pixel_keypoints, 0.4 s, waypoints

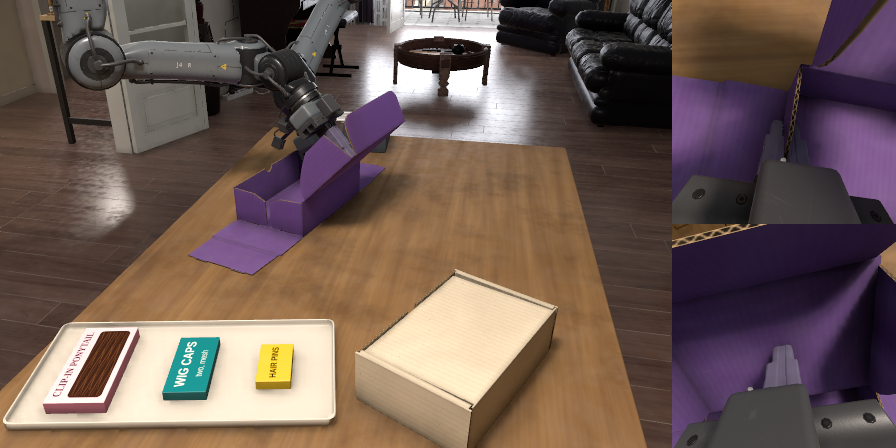R 22 -128 1149, 61 79 1, -51 40 -76, 0. L 2 -99 1341, 46 87 17, -49 41 -77, 6. Base. Camera 552, -1 -89 -46

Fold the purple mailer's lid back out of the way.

R493345489522427505518432505 L475363503497437505502433501 B500500500
